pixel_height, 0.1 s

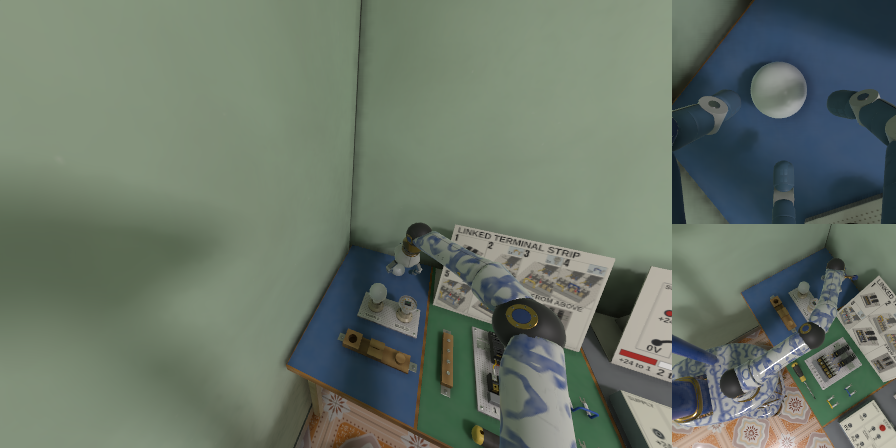R 254 653 612, 3 92 38, -9 38 -92, 71, tips 0 -44 147, 37 22 147, -38 22 147. Base. Camera 724, 0 59 80, 100 0 0

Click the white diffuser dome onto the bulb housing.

R399265057500500500501t500500500i500500500m500500500 B500500500
